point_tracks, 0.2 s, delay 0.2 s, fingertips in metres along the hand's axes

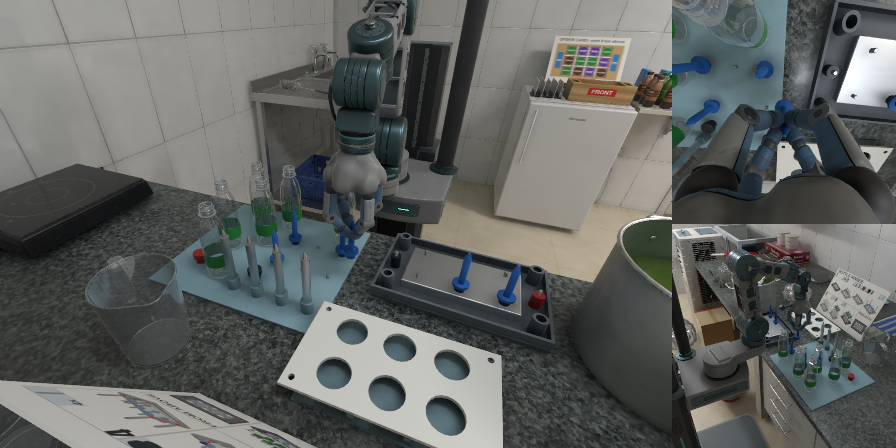R 31 7 643, -2 84 54, 45 49 -75, 6, tips 0 -12 157, 13 0 157, 0 13 157, -12 0 157. Base. Camera 484, 1 -84 -55
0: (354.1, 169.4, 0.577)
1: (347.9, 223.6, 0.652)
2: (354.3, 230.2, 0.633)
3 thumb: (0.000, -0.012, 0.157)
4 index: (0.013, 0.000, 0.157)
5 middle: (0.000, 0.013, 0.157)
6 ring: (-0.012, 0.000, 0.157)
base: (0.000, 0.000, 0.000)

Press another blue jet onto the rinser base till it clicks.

0: (427.3, 165.0, 0.561)
1: (412.9, 221.9, 0.633)
2: (421.0, 226.7, 0.620)
3 thumb: (0.000, 0.011, 0.142)
4 index: (-0.020, 0.000, 0.132)
5 middle: (0.000, -0.022, 0.131)
6 ring: (0.022, 0.000, 0.131)
